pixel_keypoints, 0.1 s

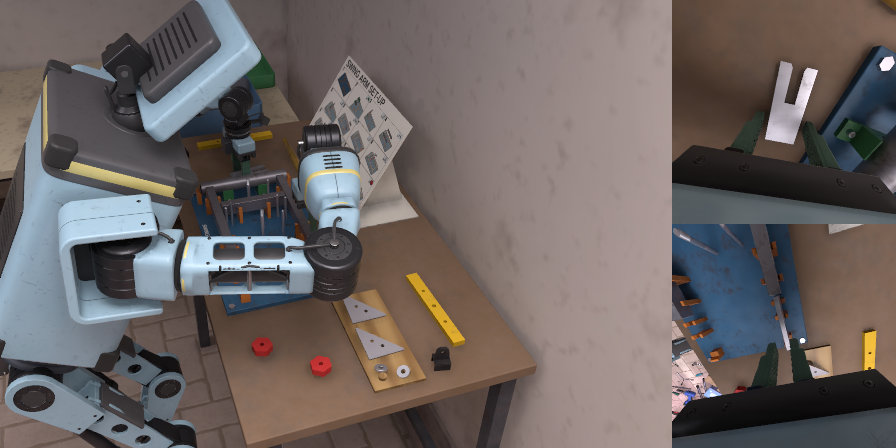R -34 7 1497, -3 80 60, 95 -17 27, 18. L -255 -137 1896, -2 80 60, 49 53 -70, 54. Base. Camera 1036, 2 -80 -60

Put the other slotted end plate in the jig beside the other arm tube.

R484433500 L402365500408428507403418493 B500500500
